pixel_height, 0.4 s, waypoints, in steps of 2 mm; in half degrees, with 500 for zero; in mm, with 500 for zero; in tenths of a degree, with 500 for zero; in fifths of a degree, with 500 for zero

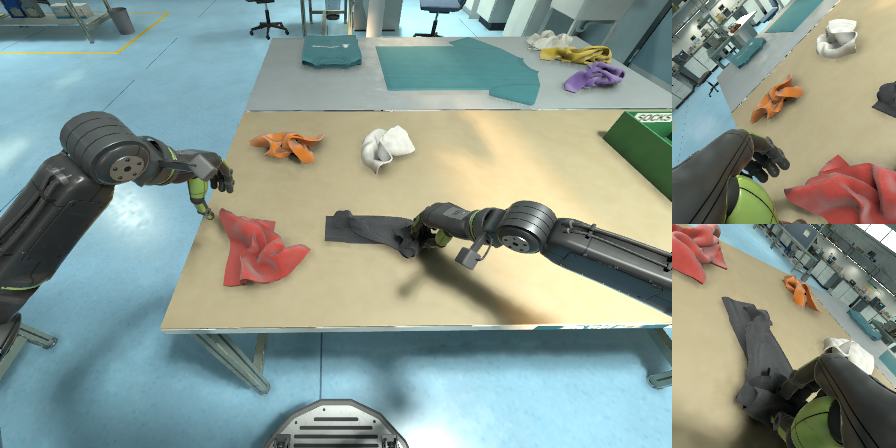R 195 509 375, -11 98 14, -60 -18 78, 0, tips 18 45 121, 23 61 126, 4 59 125, -13 54 122, -27 56 109. L -227 386 385, 0 100 4, -22 4 -97, 54, tips 15 -12 124, 21 -81 125, 4 -81 125, -13 -82 122, -28 -84 109. Base. Head 0 50. Camera 1334, 0 77 64, 100 0 0

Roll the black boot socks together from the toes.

R422232423482487485500t502526486i497477491m501489496r500500500l500500500 L217199474500500500501t501500500i500500500m500500500r500500500l500500500 B500500500
